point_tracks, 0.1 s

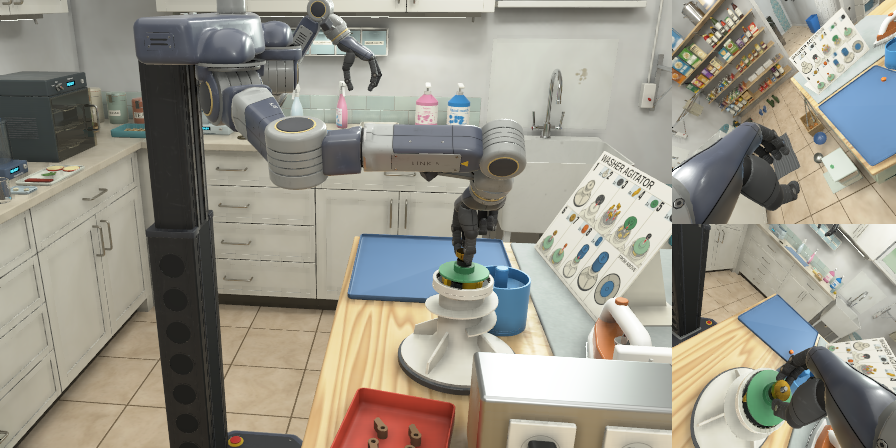R 225 49 1084, -1 94 33, 0 -33 94, 23, tips 14 29 124, 24 67 125, 6 67 125, -10 41 61, -21 39 55. L 69 -389 1755, 0 94 34, -99 -3 10, 40, tips 15 -19 124, 21 -74 125, 4 -75 125, -12 -75 122, -27 -77 109. Base. Camera 635, 0 -94 -34
0: (469.9, 184.6, 1.045)
1: (466.9, 255.8, 1.064)
2: (462.0, 246.6, 1.105)
3: (0.014, 0.029, 0.124)
4: (0.024, 0.067, 0.125)
5: (0.006, 0.067, 0.125)
6: (-0.010, 0.041, 0.061)
7: (-0.021, 0.039, 0.055)
10: (360.1, 40.8, 1.715)
11: (349.0, 85.0, 1.758)
12: (370.2, 85.3, 1.752)
13: (0.015, -0.019, 0.124)
14: (0.021, -0.074, 0.125)
15: (0.004, -0.075, 0.125)
16: (-0.012, -0.075, 0.122)
17: (-0.027, -0.077, 0.109)
base: (0.000, 0.000, 0.000)

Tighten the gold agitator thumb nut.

0: (469.1, 185.1, 1.044)
1: (461.9, 254.3, 1.072)
2: (465.9, 248.9, 1.096)
3: (0.017, 0.046, 0.119)
4: (0.023, 0.059, 0.123)
5: (0.006, 0.058, 0.122)
6: (-0.010, 0.041, 0.058)
7: (-0.021, 0.040, 0.053)
10: (359.9, 40.8, 1.714)
11: (348.8, 85.0, 1.758)
12: (370.1, 85.2, 1.752)
14: (0.021, -0.073, 0.125)
17: (-0.027, -0.078, 0.109)
